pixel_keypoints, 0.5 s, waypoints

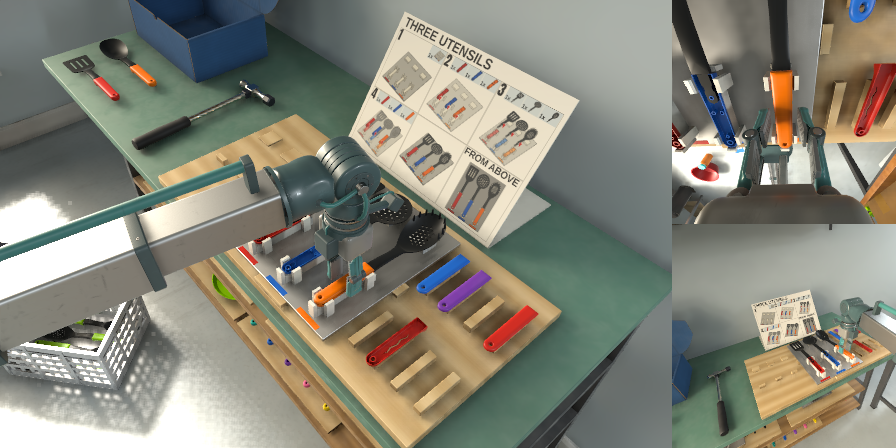R 14 88 904, -1 70 71, 63 55 -54, 35. Base. Camera 776, 0 -70 -71

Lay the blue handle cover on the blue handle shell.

R535470475 B500500500
